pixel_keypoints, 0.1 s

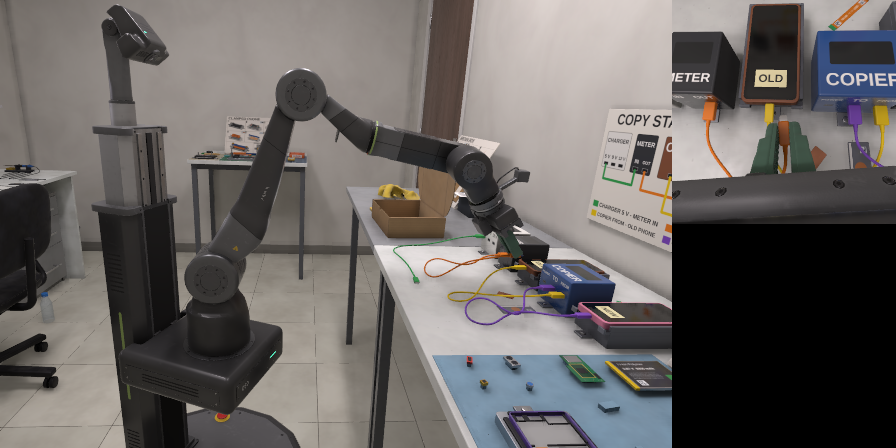R 390 57 920, 54 77 33, 18 28 -94, 11. Base. Camera 382, 4 -96 -27

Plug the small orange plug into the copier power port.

R661487463683551454688556464 B500500500
